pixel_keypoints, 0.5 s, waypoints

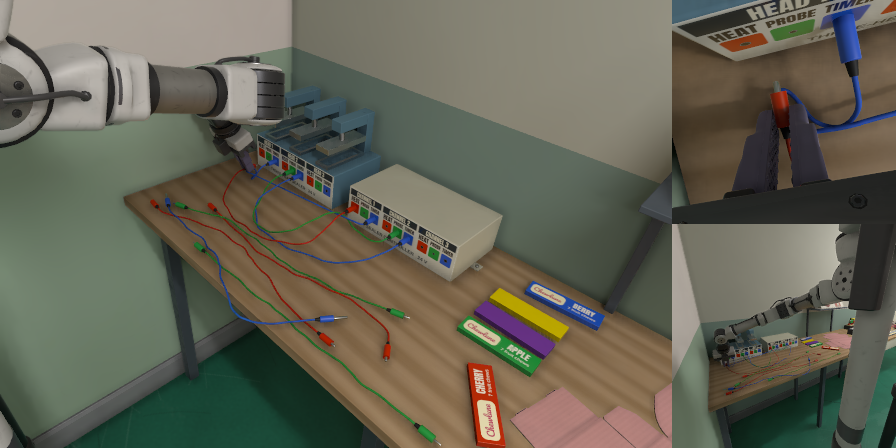R -227 -150 1226, 22 61 76, 70 45 -56, 10. Base. Camera 631, 6 -81 -58

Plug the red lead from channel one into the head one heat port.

R392365505407415503412420507 B500500500
